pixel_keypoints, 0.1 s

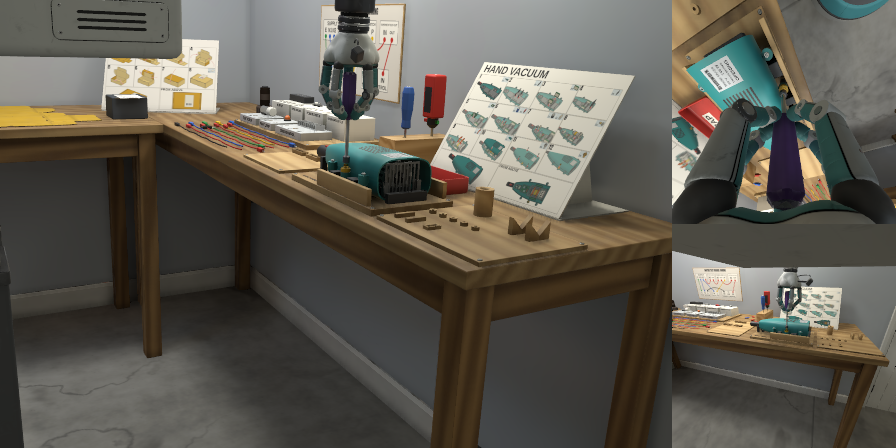R 24 -218 1351, -6 95 32, -64 -28 71, 19, tips 0 -19 145, 19 -6 146, 11 14 145, -10 13 144, -16 -6 145. Base. Camera 1179, 4 -96 -27

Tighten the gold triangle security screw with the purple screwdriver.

R515237500516333504507330496t501520487i470500480m492484490r507488492l521502487 B500500500
